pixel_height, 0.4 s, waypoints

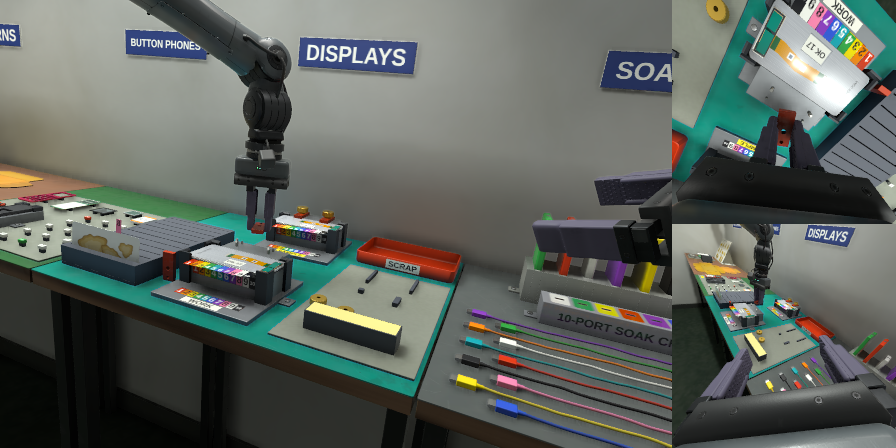R 241 66 390, -45 26 85, 76 -38 52, 94. L -122 215 774, -1 100 0, -100 -1 -2, 21. Base. Camera 316, 3 25 97, 99 -10 0

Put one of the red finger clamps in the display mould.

R582211250 L265228100500532499479
